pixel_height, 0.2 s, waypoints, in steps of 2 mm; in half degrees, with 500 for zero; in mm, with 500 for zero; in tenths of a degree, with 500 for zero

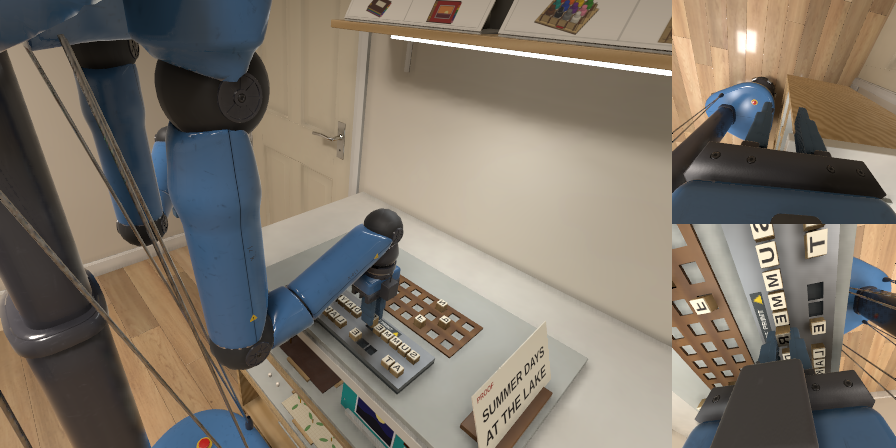R 106 596 628, 0 100 0, -75 0 -66, 19. L -442 582 1038, 0 100 0, 75 0 66, 34. Base. Camera 1502, 2 51 86, 100 -4 0

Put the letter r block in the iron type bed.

R370319444500501500481 L182210460 B500500500
